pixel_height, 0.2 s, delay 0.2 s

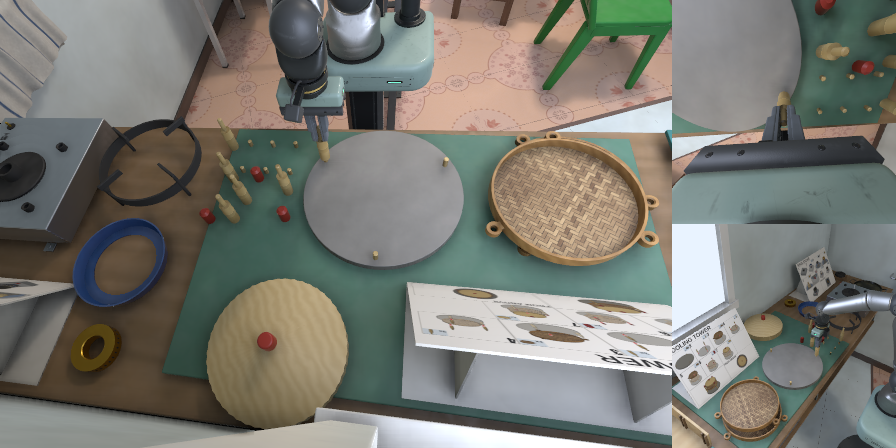R -94 550 488, 0 100 0, -99 0 11, 9. Camera 668, -10 88 46, 99 11 0

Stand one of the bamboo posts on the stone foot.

R320138104500500500491
